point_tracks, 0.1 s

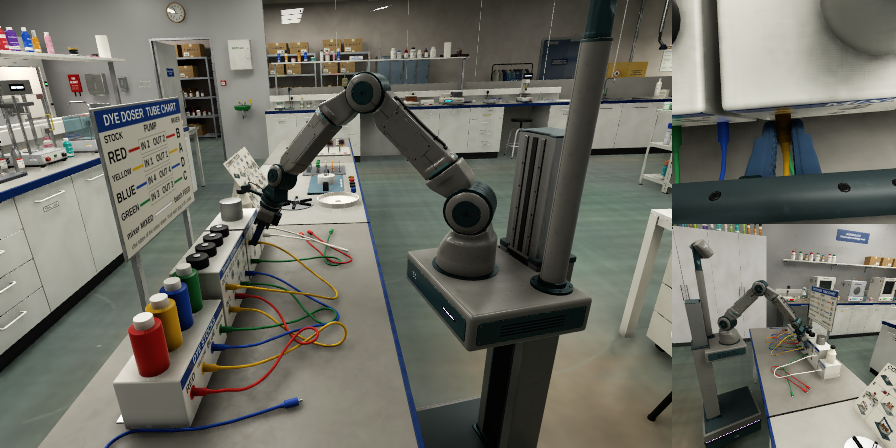R -254 51 1237, -43 85 32, -1 -36 93, 13. Base. Camera 599, -3 -94 -35
0: (268.3, 206.2, 1.199)
1: (253.0, 241.3, 1.222)
2: (255.0, 237.1, 1.253)
base: (0.000, 0.000, 0.000)

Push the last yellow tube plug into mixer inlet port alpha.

0: (268.3, 206.3, 1.199)
1: (252.5, 242.3, 1.215)
2: (255.4, 236.2, 1.260)
